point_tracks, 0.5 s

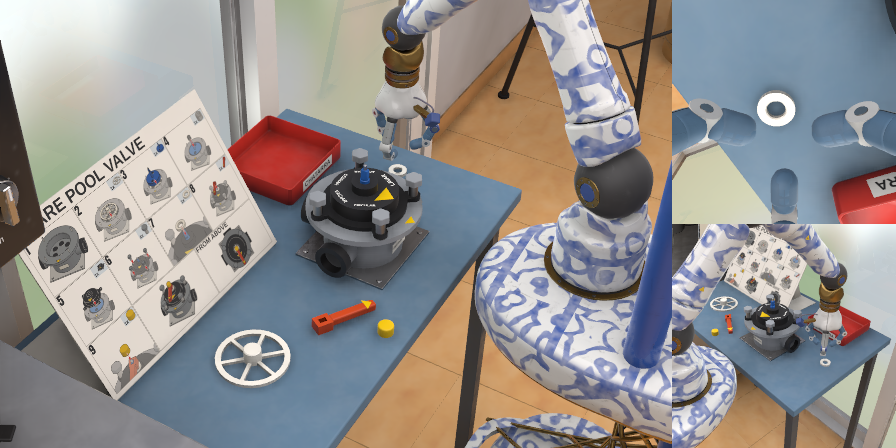R 115 -138 1918, 0 76 65, -100 6 -6, 38, tips 0 -27 133, 23 14 132, -23 14 132. Base. Camera 1195, 0 -76 -64
0: (400.2, 92.6, 1.840)
1: (413.6, 146.8, 1.920)
2: (382.1, 148.5, 1.917)
3: (0.000, -0.027, 0.133)
4: (0.023, 0.014, 0.132)
5: (-0.023, 0.014, 0.132)
base: (0.000, 0.000, 0.000)

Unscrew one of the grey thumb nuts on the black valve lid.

0: (403.5, 82.1, 1.783)
1: (411.5, 147.5, 1.842)
2: (391.1, 131.7, 1.879)
4: (0.023, 0.014, 0.133)
5: (-0.024, 0.014, 0.133)
